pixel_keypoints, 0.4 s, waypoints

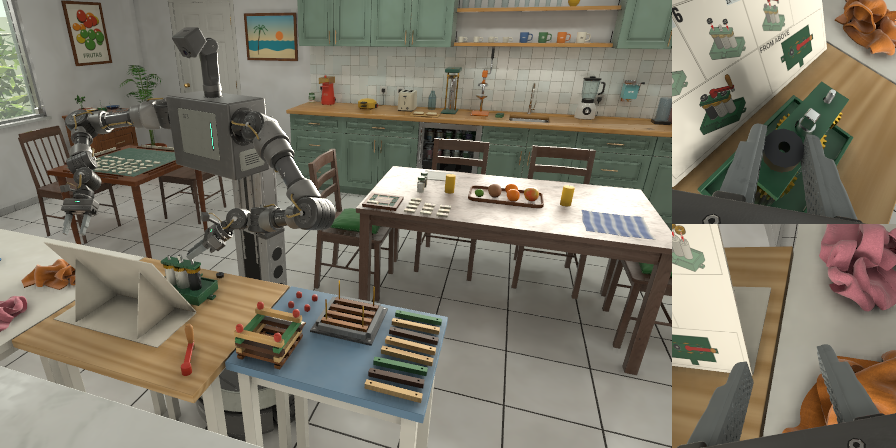R -941 26 1628, -3 93 -37, -100 -2 4, 52. L -496 102 1555, -81 57 11, -16 -40 90, 29. Base. Camera 880, -1 -92 -40

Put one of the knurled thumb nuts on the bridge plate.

L383520503357548495356551511 B500500500
